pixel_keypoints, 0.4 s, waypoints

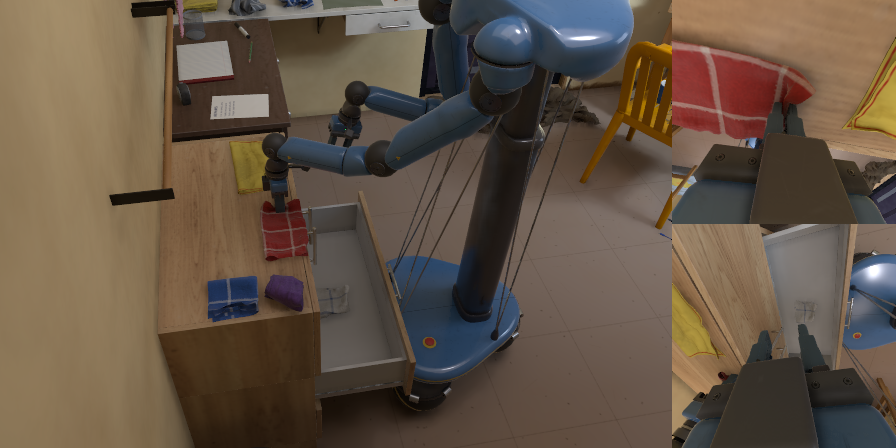R 2 -236 2037, -28 72 64, 94 8 32, 40. L -171 -53 1907, 0 75 67, -18 -66 73, 9. Base. Camera 2124, 1 -71 -71

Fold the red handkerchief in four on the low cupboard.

R510346500 L441428500444471498444477502 B500500500
